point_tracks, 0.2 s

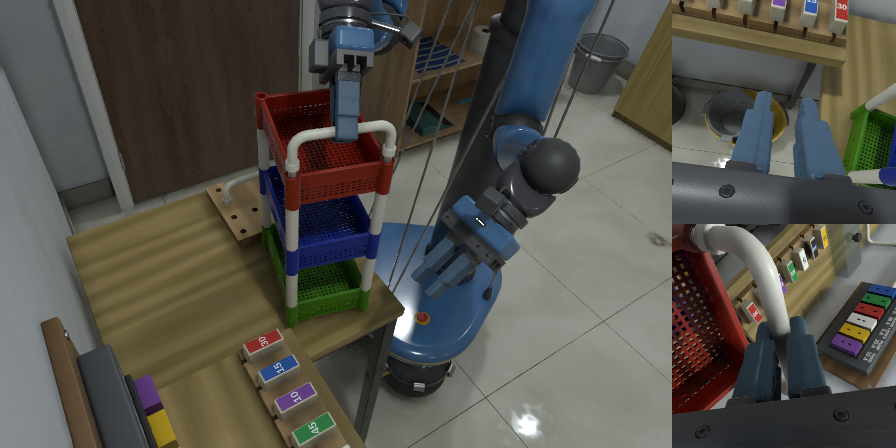R 11 -121 683, -1 100 0, 26 0 -97, 12. L 129 81 725, -69 71 15, -53 -63 56, 21. Base. Camera 1582, 6 -69 -72
0: (344.1, 39.8, 0.683)
1: (340.0, 133.2, 0.699)
2: (346.6, 129.1, 0.668)
10: (491.2, 220.3, 0.707)
11: (418.7, 271.1, 0.736)
12: (437.2, 291.8, 0.713)
base: (0.000, 0.000, 0.000)

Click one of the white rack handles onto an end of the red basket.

0: (343.2, 49.3, 0.693)
1: (340.4, 140.7, 0.702)
2: (344.5, 138.3, 0.683)
10: (491.3, 220.1, 0.707)
11: (418.8, 271.0, 0.737)
12: (437.4, 291.7, 0.713)
